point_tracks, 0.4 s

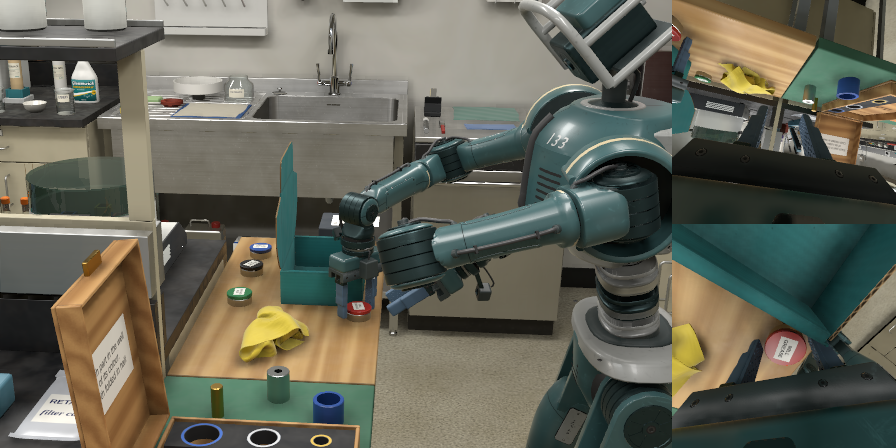R 41 169 1773, -2 95 32, 77 -19 60, 63. L 101 133 1506, -82 54 20, -2 33 -94, 45. Base. Camera 760, 1 -94 -33
0: (356.6, 250.8, 1.734)
1: (339.6, 311.3, 1.748)
2: (370.5, 301.3, 1.797)
10: (452.5, 263.2, 1.482)
11: (394.7, 308.0, 1.475)
12: (392.9, 292.5, 1.536)
base: (0.000, 0.000, 0.000)

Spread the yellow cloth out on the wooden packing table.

0: (356.8, 241.6, 1.728)
1: (339.6, 302.4, 1.741)
2: (370.7, 292.6, 1.791)
10: (452.4, 263.2, 1.482)
11: (394.7, 308.0, 1.475)
12: (392.9, 292.5, 1.537)
